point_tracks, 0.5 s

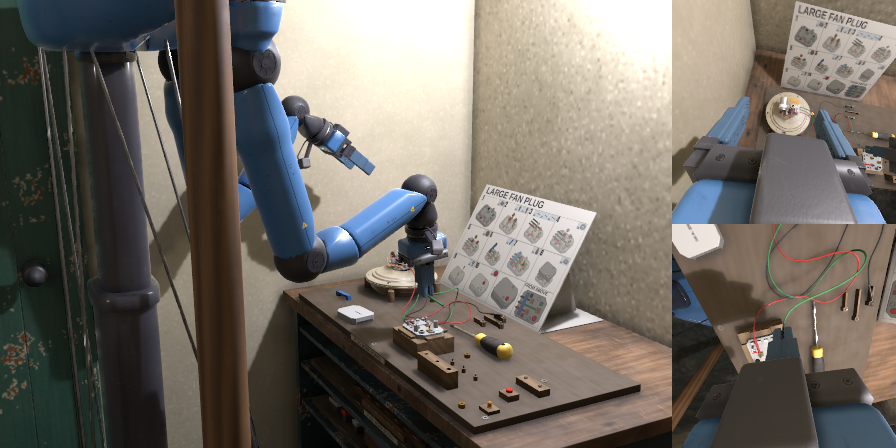R 194 143 1647, 10 94 34, 91 -23 36, 3. L 58 -147 1905, 71 54 45, 41 20 -89, 94. Base. Camera 638, -2 -97 -23
0: (421.1, 237.4, 1.606)
1: (420.0, 290.2, 1.643)
2: (429.1, 287.5, 1.651)
10: (324.0, 136.1, 1.851)
11: (368.5, 167.5, 1.855)
12: (348.6, 161.4, 1.956)
base: (0.000, 0.000, 0.000)

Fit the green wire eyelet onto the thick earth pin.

0: (410.8, 251.3, 1.591)
1: (406.2, 304.3, 1.627)
2: (414.4, 302.5, 1.634)
10: (324.2, 136.2, 1.852)
11: (368.7, 167.6, 1.855)
12: (348.7, 161.6, 1.957)
